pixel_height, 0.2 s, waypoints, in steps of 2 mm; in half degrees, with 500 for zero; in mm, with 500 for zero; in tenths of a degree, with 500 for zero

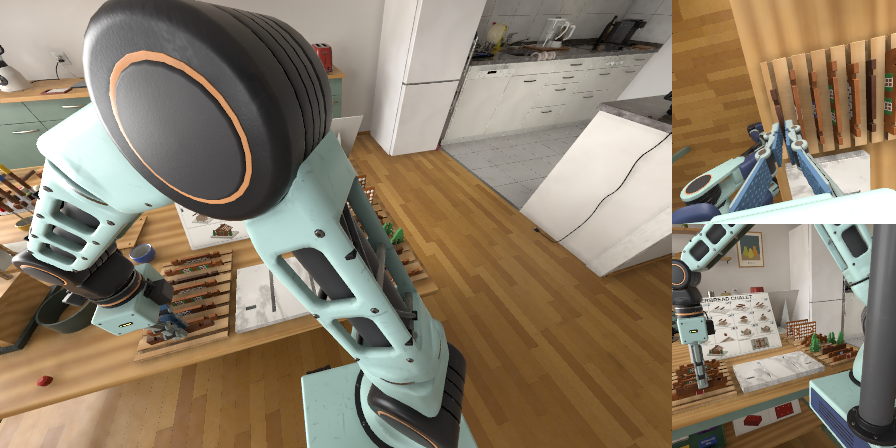R -350 518 178, -1 100 1, -33 -1 94, 7. Base. Camera 1387, 0 72 70, 100 0 0

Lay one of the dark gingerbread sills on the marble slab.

R192319439499483499493 B500500500
